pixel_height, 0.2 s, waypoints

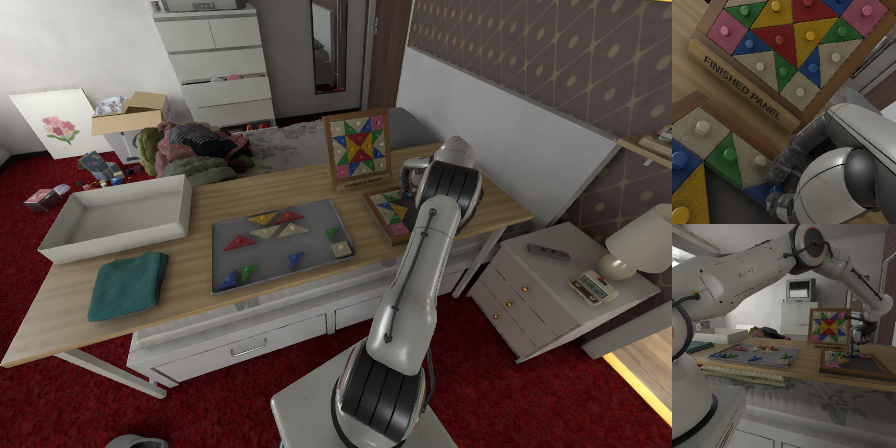R 305 683 854, -2 100 3, -38 -3 93, 6, tips 22 52 177, 34 79 178, 9 80 178, -14 59 86, -30 57 78. Base. Camera 728, 0 72 69, 100 0 0

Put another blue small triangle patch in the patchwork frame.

R407190043500500500501t500499500i500501500m500501500r500500500l501500500 B500500500
